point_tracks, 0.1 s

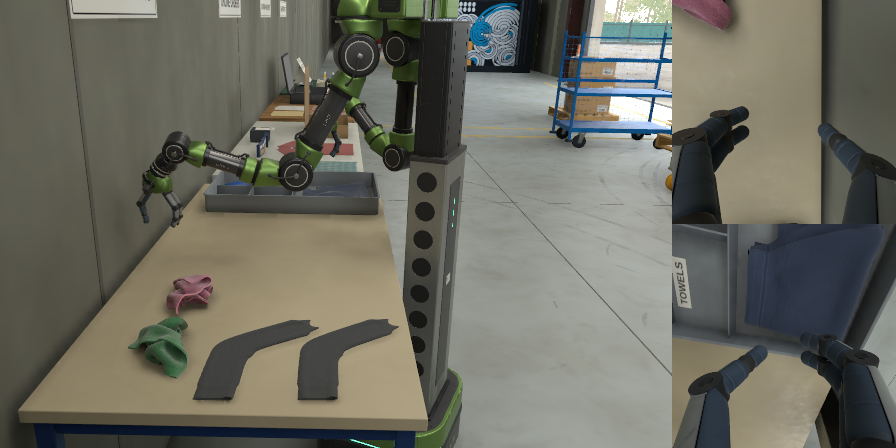R -39 -280 2390, -1 94 33, 96 -7 25, 36, tips 0 -27 146, 12 26 147, -12 26 147. L -525 -13 1816, -1 95 32, -97 -9 21, 76, tips 0 47 145, 12 -46 147, -12 -46 147. Base. Camera 1556, 2 -95 -32
0: (325.2, 121.5, 2.351)
1: (318.1, 152.3, 2.383)
2: (331.8, 151.6, 2.397)
3: (0.000, -0.027, 0.146)
4: (0.012, 0.026, 0.147)
5: (-0.012, 0.026, 0.147)
10: (156.3, 179.9, 1.777)
11: (145.0, 217.4, 1.826)
12: (174.3, 220.2, 1.806)
13: (0.000, 0.047, 0.145)
14: (0.012, -0.046, 0.147)
15: (-0.012, -0.046, 0.147)
base: (0.000, 0.000, 0.000)

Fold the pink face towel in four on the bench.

0: (325.3, 121.5, 2.351)
1: (318.0, 152.2, 2.383)
2: (332.0, 151.6, 2.397)
10: (156.5, 179.8, 1.777)
11: (145.0, 217.3, 1.826)
12: (174.4, 220.1, 1.806)
13: (0.000, 0.047, 0.146)
14: (0.012, -0.047, 0.147)
15: (-0.012, -0.047, 0.147)
base: (-0.022, 0.058, 0.076)
